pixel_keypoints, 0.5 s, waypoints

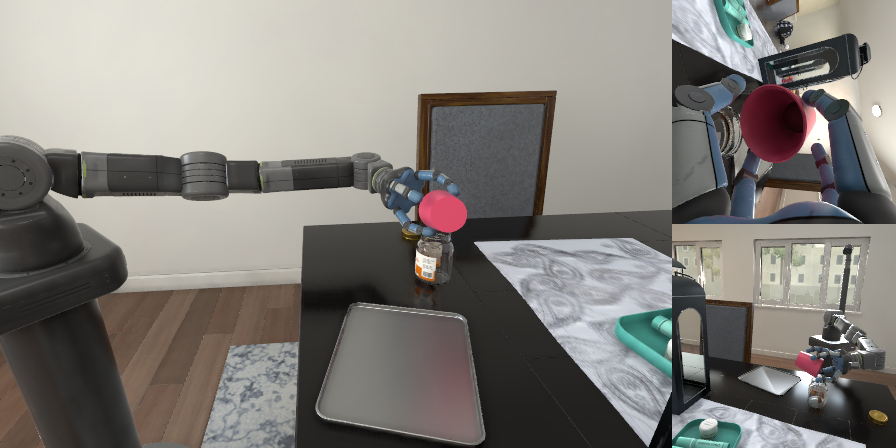R 188 -27 684, 47 40 -79, -75 -30 -60, 116, tips 0 -66 147, 40 0 153, 0 66 147, -40 0 153. Camera 391, -2 -93 -37

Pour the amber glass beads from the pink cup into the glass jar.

R562450510620494501578453511t500500499i493500499m500500499r508500499
